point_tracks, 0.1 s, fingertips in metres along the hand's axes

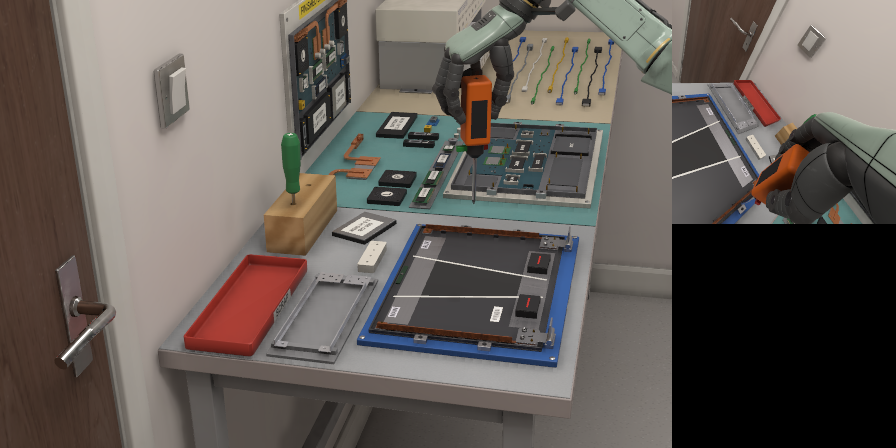R 226 -184 1652, 3 90 43, -99 9 -12, 35, tips 20 29 149, 31 83 150, 9 83 150, -14 52 67. Base. Camera 753, -5 -91 -42
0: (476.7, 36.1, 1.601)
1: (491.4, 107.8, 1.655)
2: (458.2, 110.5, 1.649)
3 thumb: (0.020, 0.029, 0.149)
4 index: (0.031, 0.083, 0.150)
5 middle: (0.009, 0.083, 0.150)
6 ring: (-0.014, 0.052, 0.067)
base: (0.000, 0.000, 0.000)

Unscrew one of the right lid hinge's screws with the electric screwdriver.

0: (508.4, 41.3, 1.587)
1: (518.0, 113.7, 1.641)
2: (494.1, 116.4, 1.633)
3 thumb: (0.024, 0.075, 0.129)
4 index: (0.028, 0.060, 0.142)
5 middle: (0.007, 0.059, 0.140)
